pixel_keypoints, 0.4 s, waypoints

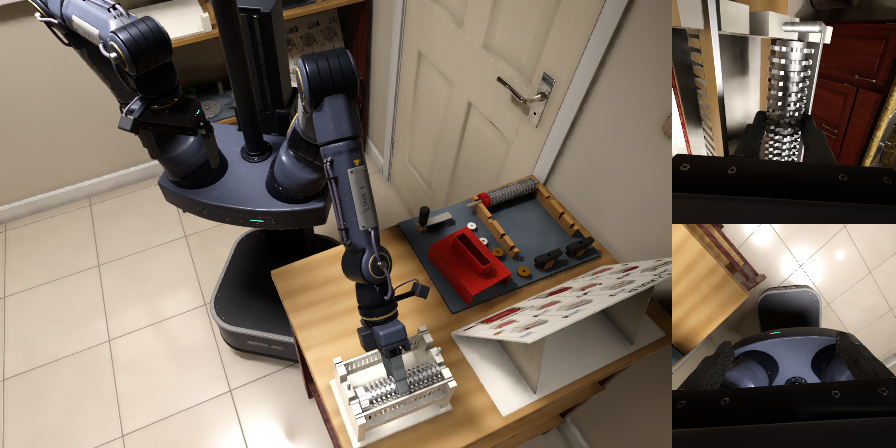R -283 -128 876, 3 62 79, -98 -15 15, 110. L 110 281 845, 26 95 16, 23 10 -97, 37. Base. Camera 969, -3 -62 -79

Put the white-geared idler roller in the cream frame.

R328318500381403500316390500 L544645506562739531558731489 B500500500
